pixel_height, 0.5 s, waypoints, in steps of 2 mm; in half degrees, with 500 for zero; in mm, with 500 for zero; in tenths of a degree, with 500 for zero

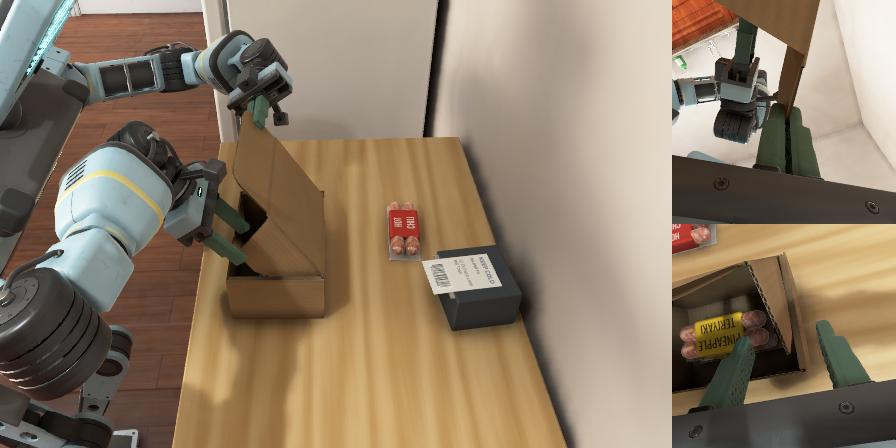R -145 649 699, 59 80 6, 2 6 -100, 54. L -130 562 892, 2 1 -100, 81 -58 1, 2. Base. Camera 1623, 0 66 75, 100 0 0

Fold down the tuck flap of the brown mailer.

R234257494529468515500 L252125527500500481498 B500500500
